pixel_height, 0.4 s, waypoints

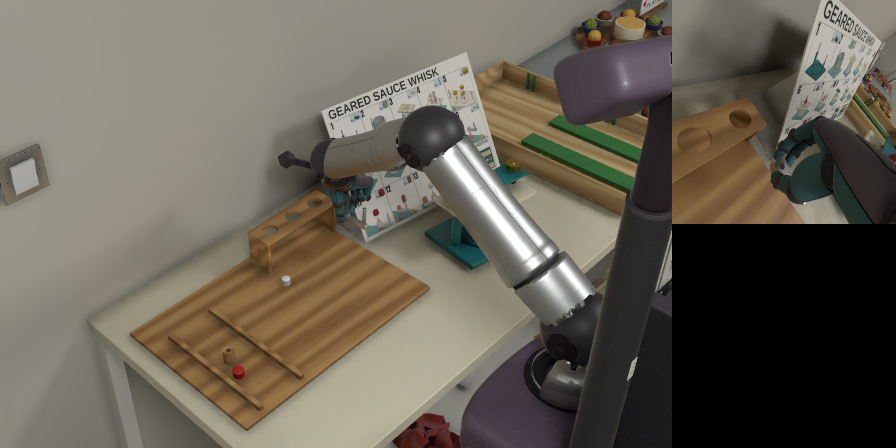R 3 1133 1482, 0 100 0, 34 0 94, 12, tips 15 35 124, 24 62 125, 5 62 125, -9 41 57, -21 41 52. Base. Camera 1248, -1 62 79, 100 1 0

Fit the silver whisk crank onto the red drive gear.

R364200139500471500488t501519493i498490497m500491496r499501499l500501499 B500500500
